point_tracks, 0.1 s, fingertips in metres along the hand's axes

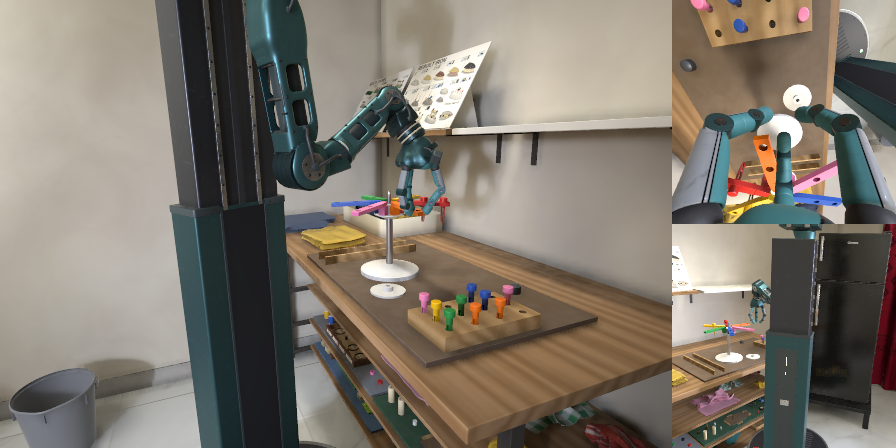R 185 -37 894, 1 98 22, -96 -5 29, 31, tips 0 -24 152, 21 12 152, -21 12 153. Base. Camera 401, -3 -98 -21
0: (416.5, 154.4, 0.868)
1: (425.9, 207.4, 0.887)
2: (403.5, 206.4, 0.902)
3 thumb: (0.000, -0.024, 0.152)
4 index: (0.021, 0.012, 0.152)
5 middle: (-0.021, 0.012, 0.153)
base: (0.000, 0.000, 0.000)

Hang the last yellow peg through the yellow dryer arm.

0: (420.9, 165.8, 0.826)
1: (430.7, 221.3, 0.842)
2: (407.5, 219.8, 0.861)
4 index: (0.021, 0.011, 0.152)
